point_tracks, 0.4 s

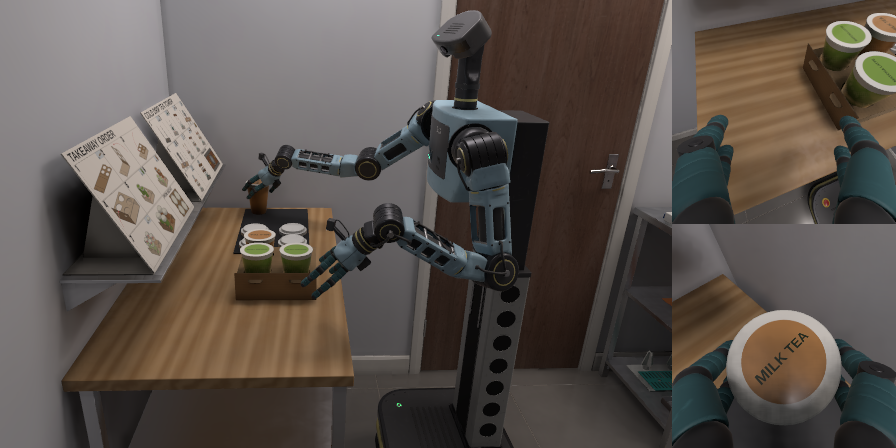R -301 -135 1998, -54 48 69, 66 -26 70, 95, tips 18 -55 131, 19 56 131, -19 56 131, -19 -56 131. L -37 123 1230, -69 57 44, 29 -34 89, 112, tips 19 66 131, 19 -66 131, -19 -66 131, -19 66 131. Base. Camera 717, 2 -93 -37
0: (271.7, 171.4, 1.915)
1: (246.0, 191.5, 1.958)
2: (268.7, 185.2, 2.038)
3: (0.018, -0.055, 0.131)
4: (0.019, 0.056, 0.131)
5: (-0.019, 0.056, 0.131)
6: (-0.019, -0.056, 0.131)
10: (355.2, 247.0, 1.177)
11: (327.7, 263.2, 1.289)
12: (310.4, 287.1, 1.171)
13: (0.019, 0.066, 0.131)
14: (0.019, -0.066, 0.131)
15: (-0.019, -0.066, 0.131)
16: (-0.019, 0.066, 0.131)
base: (0.000, 0.000, 0.000)

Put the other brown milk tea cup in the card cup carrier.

0: (271.8, 171.5, 1.915)
1: (250.7, 190.2, 1.974)
2: (264.3, 186.4, 2.022)
3: (0.018, -0.030, 0.131)
4: (0.019, 0.022, 0.130)
5: (-0.019, 0.021, 0.130)
6: (-0.019, -0.022, 0.130)
13: (0.019, 0.066, 0.132)
